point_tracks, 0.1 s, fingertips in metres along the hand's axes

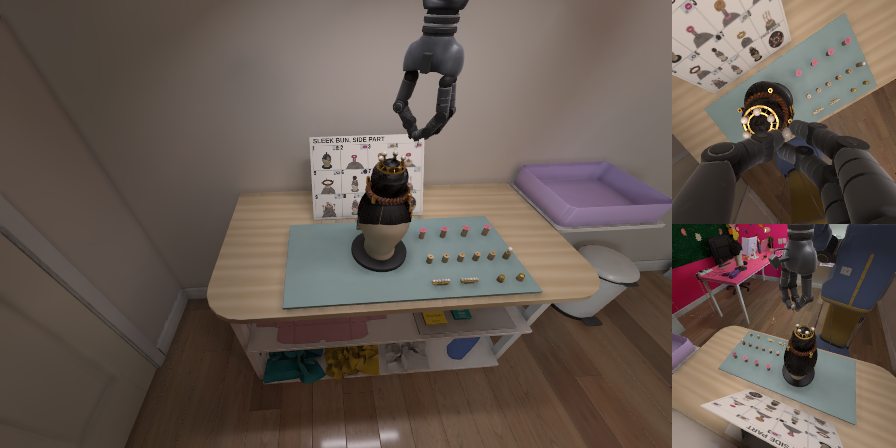R 185 -210 594, 0 75 66, 85 35 -40, 0, tips 0 -11 176, 15 16 179, -15 2 175. Base. Camera 658, 0 -75 -66
0: (430.0, 68.6, 0.515)
1: (413.2, 128.5, 0.598)
2: (421.9, 130.3, 0.590)
3 thumb: (0.000, -0.011, 0.176)
4 index: (0.015, 0.016, 0.179)
5 middle: (-0.015, 0.002, 0.175)
base: (0.000, 0.000, 0.000)

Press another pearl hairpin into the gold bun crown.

0: (410.3, 69.7, 0.519)
1: (396.3, 129.0, 0.602)
2: (404.7, 130.8, 0.594)
3 thumb: (0.000, 0.001, 0.171)
4 index: (0.015, 0.000, 0.172)
5 middle: (-0.015, -0.001, 0.173)
